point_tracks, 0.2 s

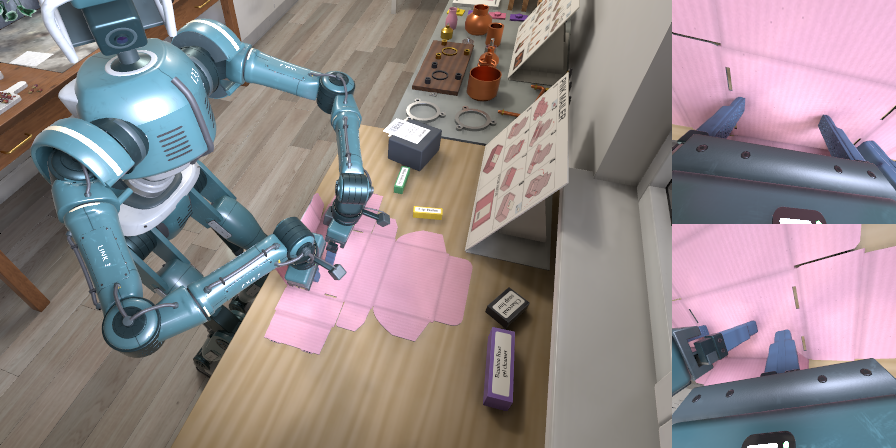R -49 118 1009, 14 44 88, -31 87 -39, 0. L 4 53 1095, -15 60 78, -36 70 -61, 103. Base. Camera 862, -5 -67 -74
0: (302.5, 254.9, 0.903)
1: (314.9, 271.1, 1.013)
2: (312.0, 279.2, 1.005)
10: (344.9, 214.3, 1.001)
11: (327.5, 263.7, 1.058)
12: (345.5, 226.8, 1.133)
base: (0.000, 0.000, 0.000)

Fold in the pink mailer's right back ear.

0: (314.1, 268.8, 0.874)
1: (323.8, 287.9, 0.981)
2: (320.6, 296.3, 0.972)
10: (340.1, 217.3, 1.014)
11: (328.3, 268.2, 1.068)
12: (344.9, 230.8, 1.144)
